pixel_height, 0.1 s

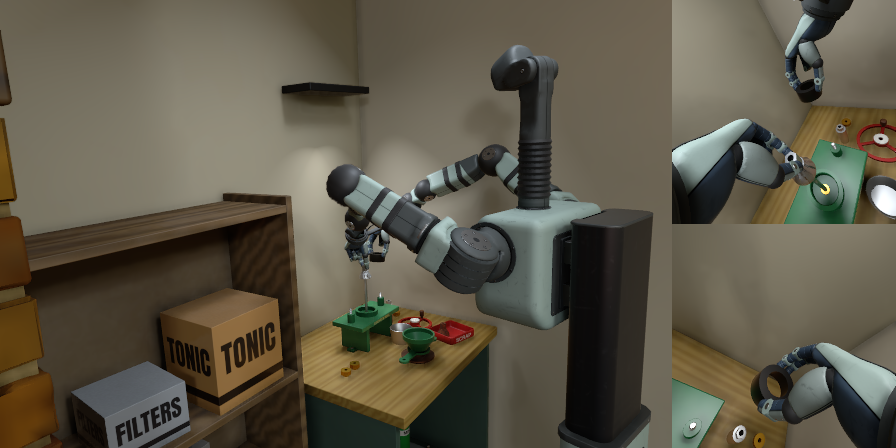R 119 398 1566, -21 96 -18, -64 1 77, 45, tips 13 12 104, 21 69 106, 6 70 105, -8 37 47. L 65 396 1419, 25 96 11, 39 0 -92, 3, tips 16 -29 104, 14 -52 105, 6 -38 52, -8 -36 47. Base. Camera 639, -1 18 98, 100 5 0

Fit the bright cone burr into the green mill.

R377252242500500500485t503522496i498486498m500493499r500500500 L364272220500500500497t501476489i504523489m500500500r500500500 B500500500
